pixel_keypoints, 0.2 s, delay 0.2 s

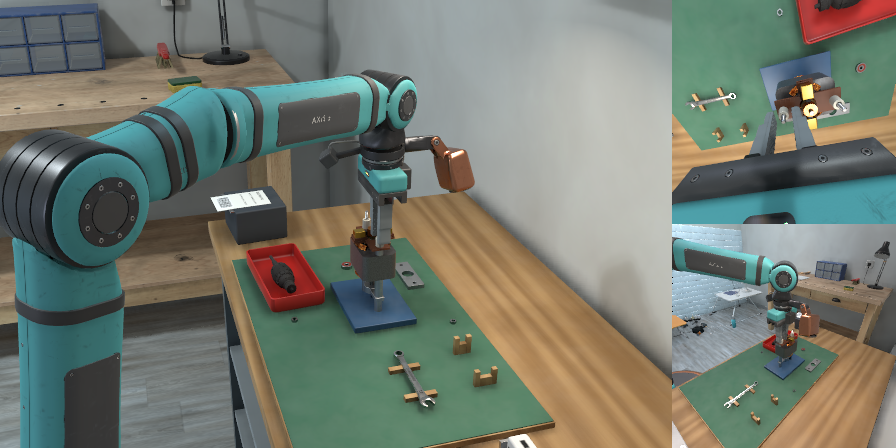R 73 14 1264, 1 90 43, -27 -42 87, 23. Camera 728, -1 -90 -43

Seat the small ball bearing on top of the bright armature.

R541362500544475496534457503
